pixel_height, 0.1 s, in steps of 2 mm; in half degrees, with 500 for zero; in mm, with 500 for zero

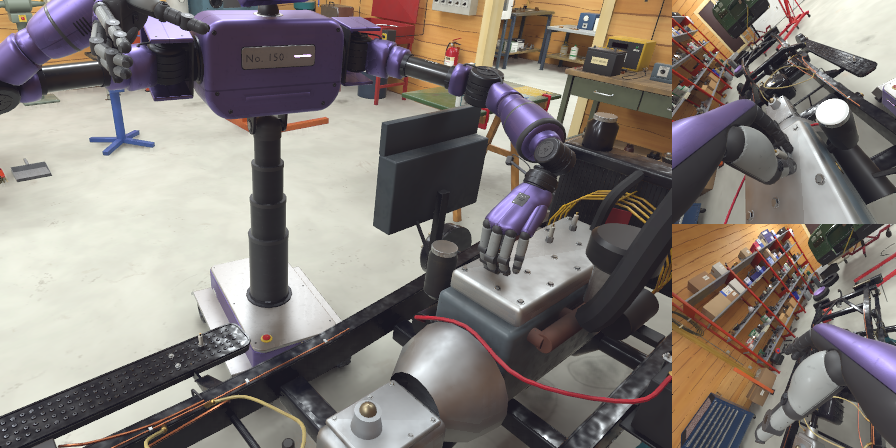R -357 184 1141, 80 27 -54, -59 14 -80, 168, tips 26 -19 216, 37 182 218, 7 183 219, -22 184 213, -49 181 180. L 504 783 1269, 2 100 2, 76 -2 65, 15, tips 26 -61 218, 37 -102 220, 7 -101 220, -22 -98 213, -48 -99 192. Camera 1677, 2 47 88, 100 -5 0

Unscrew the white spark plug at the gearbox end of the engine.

R162037746500500500500t500500500m500500500r500500500 L494260447498471501485t502479493i499512496m501505497r500501500l500500500
